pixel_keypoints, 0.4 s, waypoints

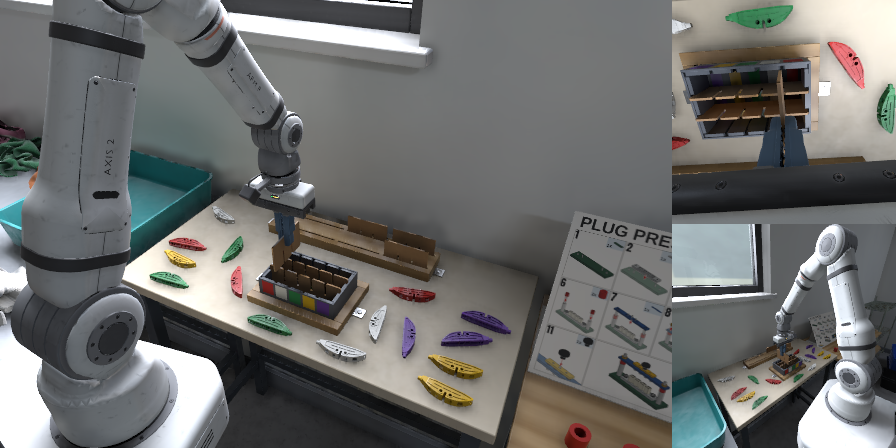R -97 27 943, 1 82 57, -90 -25 37, 2. Base. Camera 688, 0 -82 -57

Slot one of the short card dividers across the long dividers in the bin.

R444447505452528505446525503 B500500500
